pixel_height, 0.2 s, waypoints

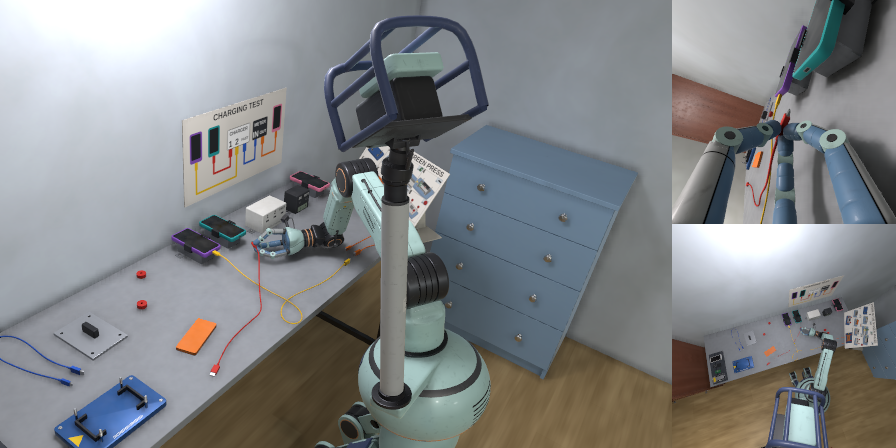R -135 1025 1523, -93 7 -35, 11 99 -7, 2, tips 0 -12 146, 6 5 144, -6 5 145. Base. Camera 1072, 6 51 86, 99 -11 0

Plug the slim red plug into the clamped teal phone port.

R256246046500500500498t500512494i488492492m513490491 B500500500
